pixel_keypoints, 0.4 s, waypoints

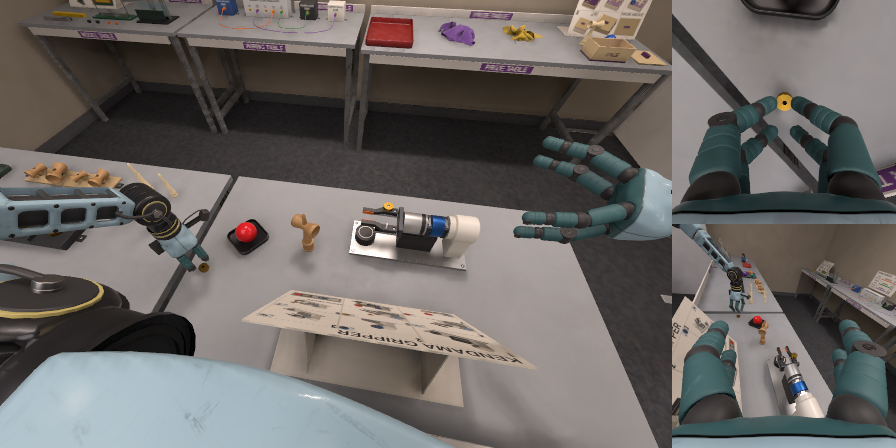R 283 -51 355, -84 -29 46, 47 -82 33, 112, tips 19 -66 131, 19 66 131, -19 66 131, -19 -66 131. L -370 91 673, 0 59 81, 74 55 -40, 13, tips 19 14 131, 19 -15 131, -19 -15 131, -19 15 131. Base. Camera 1481, 0 -59 -81

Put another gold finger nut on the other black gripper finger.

R824478500691502500710393500 L346528561371569551363556554t500500500i500500500m500499500r500500500 B500500500
